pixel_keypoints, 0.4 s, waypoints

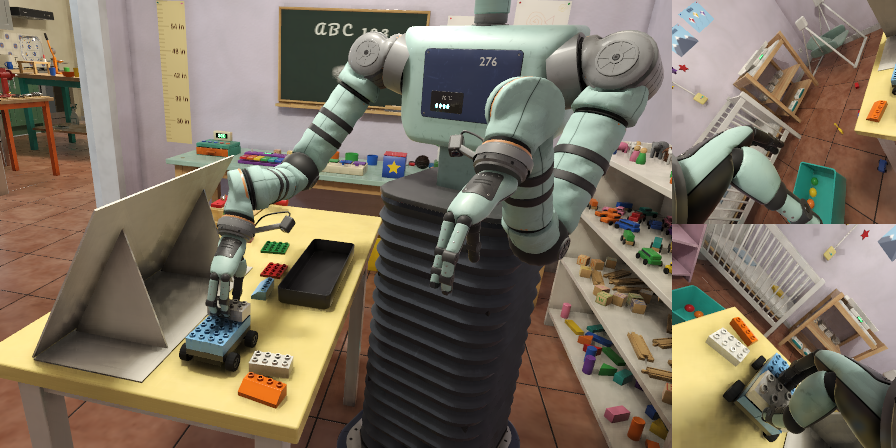R -179 137 742, -6 94 33, -28 30 -91, 26, tips 13 18 104, 19 56 106, 4 57 105. L 143 51 520, -5 94 33, 61 -23 75, 81, tips 13 10 103, 18 -89 104, 3 -90 105. Base. Camera 457, 5 -94 -33

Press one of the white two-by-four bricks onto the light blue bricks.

R391529506398621496389634515t505536484i498475489m500488495 L635414499 B500500500
